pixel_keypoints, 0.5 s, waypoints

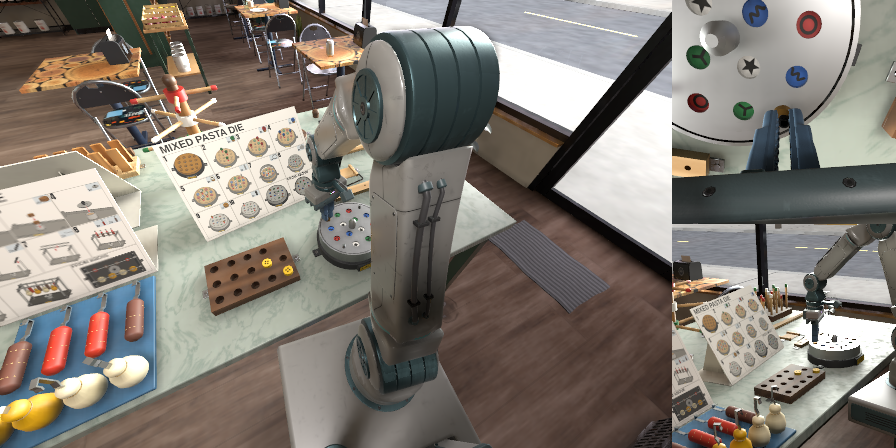R -26 -28 717, 0 63 77, -74 52 -43, 8. Camera 627, 0 -64 -77

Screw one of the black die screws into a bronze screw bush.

R489438499496479502485489496
